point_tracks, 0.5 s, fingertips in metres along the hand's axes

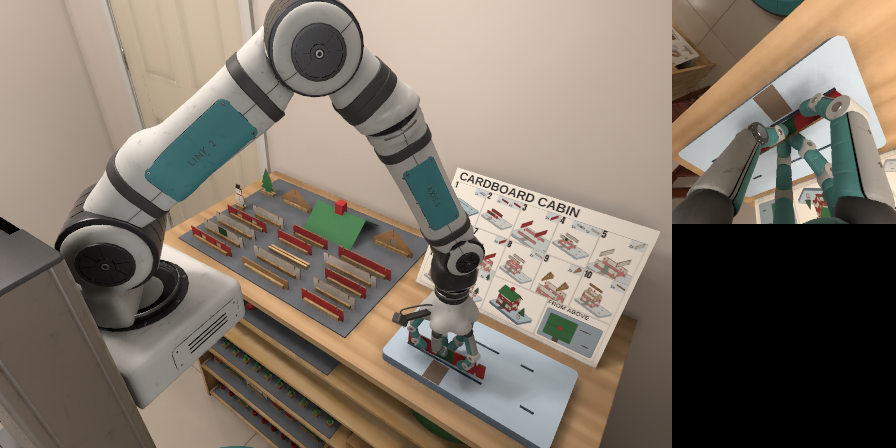R 215 245 866, 7 81 58, 61 -49 62, 2, tips 0 -5 146, 41 -13 147, 6 9 146, -6 9 146, -41 -13 147. Base. Camera 1577, -1 -81 -59
0: (449.0, 304.2, 0.797)
1: (441.4, 350.9, 0.859)
2: (446.5, 343.5, 0.873)
3 thumb: (0.000, -0.005, 0.146)
4 index: (0.041, -0.013, 0.147)
5 middle: (0.006, 0.009, 0.146)
6 ring: (-0.006, 0.009, 0.146)
7 little: (-0.041, -0.013, 0.147)
base: (0.000, 0.000, 0.000)

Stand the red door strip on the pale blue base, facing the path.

0: (447.5, 308.8, 0.804)
1: (440.4, 354.2, 0.867)
2: (445.1, 347.5, 0.880)
3 thumb: (0.000, 0.006, 0.139)
4 index: (0.040, -0.013, 0.147)
5 middle: (0.001, 0.002, 0.141)
6 ring: (-0.001, 0.002, 0.141)
7 little: (-0.040, -0.013, 0.147)
